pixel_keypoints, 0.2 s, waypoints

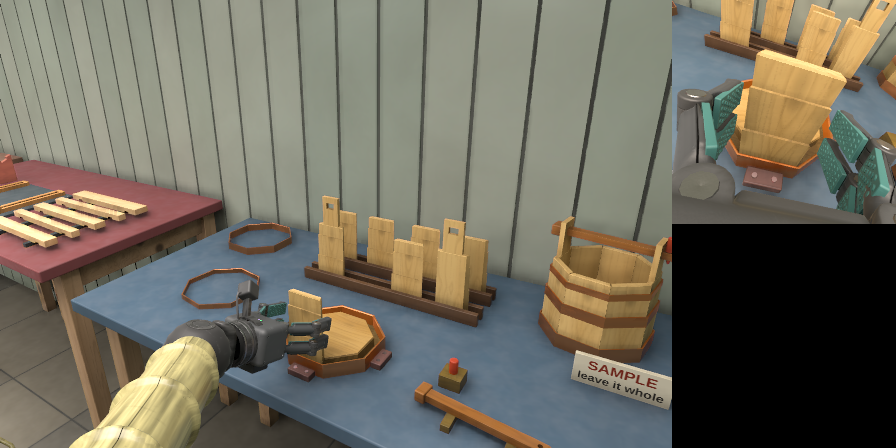R -61 171 824, 52 1 86, 84 19 -51, 83. Camera 563, -3 -93 -37

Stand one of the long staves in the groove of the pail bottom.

R416635482439609485488634484
